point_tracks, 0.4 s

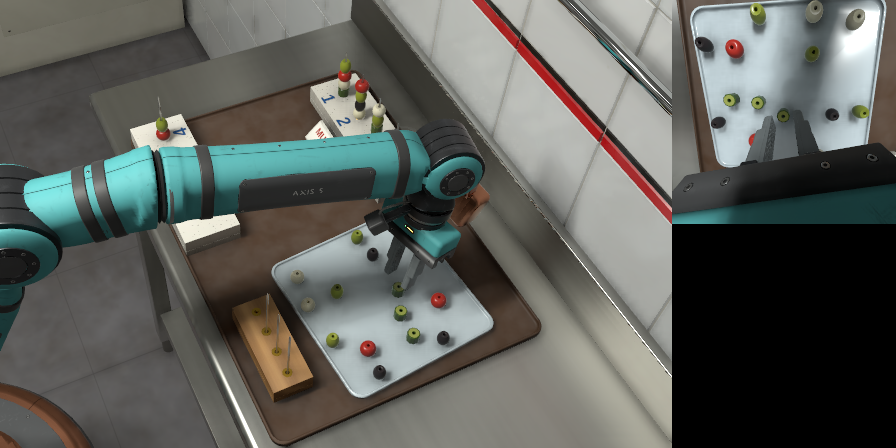R 96 72 1307, -21 70 68, -67 -61 42, 25. Camera 1132, 5 -61 -79
0: (422.5, 214.4, 1.225)
1: (410.5, 281.5, 1.298)
2: (389.2, 262.2, 1.316)

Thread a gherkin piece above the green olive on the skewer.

0: (423.1, 217.2, 1.228)
1: (411.5, 284.1, 1.300)
2: (390.1, 265.0, 1.319)
